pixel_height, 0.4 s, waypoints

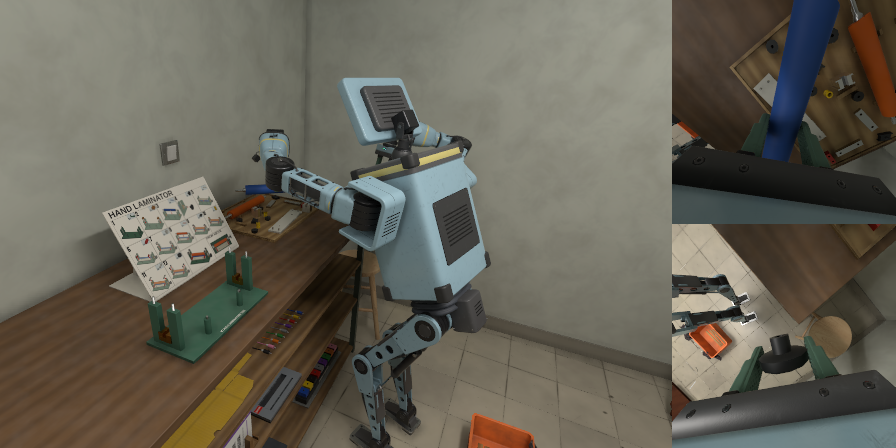R 241 494 1727, -21 96 -17, -62 0 79, 55. L -227 530 1540, 0 100 0, -32 0 95, 39. Base. Camera 719, 2 41 91, 100 -5 0

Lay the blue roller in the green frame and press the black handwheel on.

R381171225500500501490 L275186191500500500490 B501505522
